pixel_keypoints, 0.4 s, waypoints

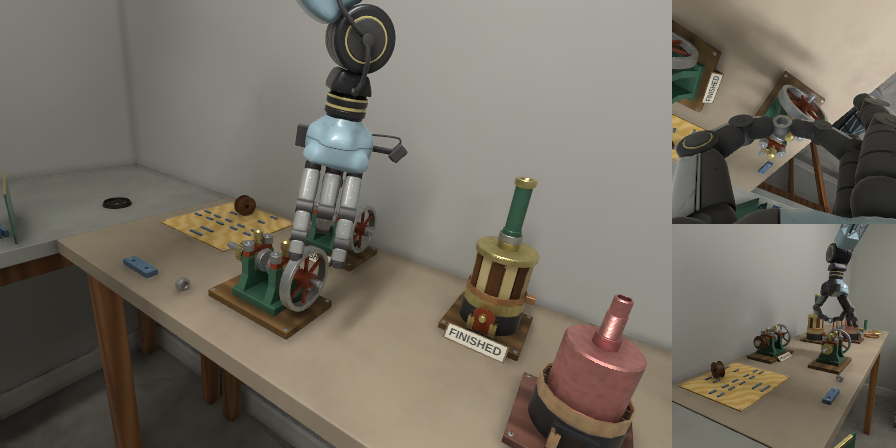R -19 -1 626, -18 89 42, -7 42 -91, 17, tips 0 -23 158, 30 94 176, 0 17 159, -30 99 175. Base. Camera 1253, 9 -93 -36

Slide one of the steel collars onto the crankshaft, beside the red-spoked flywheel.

R532462408515564407509572429t500505498i500500500m500494498r500500500 B500500500
